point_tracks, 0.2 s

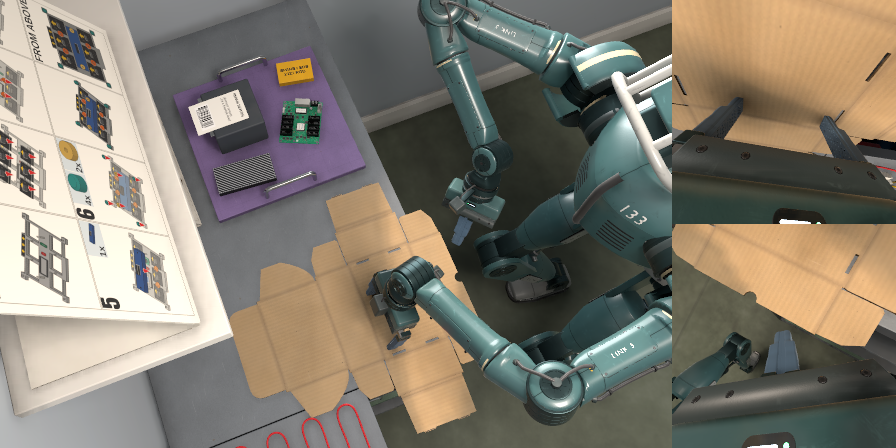R 254 29 1558, -21 74 64, -88 -43 22, 0. L 93 187 1501, -20 45 87, 33 87 -37, 108. Base. Camera 2301, -4 -37 -93
0: (476.3, 192.6, 1.481)
1: (461.9, 238.9, 1.556)
2: (453.1, 234.7, 1.560)
10: (398.1, 294.8, 1.396)
11: (393.1, 346.3, 1.477)
12: (370.4, 287.6, 1.524)
base: (0.000, 0.000, 0.000)

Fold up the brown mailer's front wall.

0: (468.2, 199.2, 1.531)
1: (455.0, 246.5, 1.598)
2: (446.2, 242.9, 1.602)
10: (397.7, 296.6, 1.411)
11: (392.9, 347.6, 1.493)
12: (371.3, 288.4, 1.541)
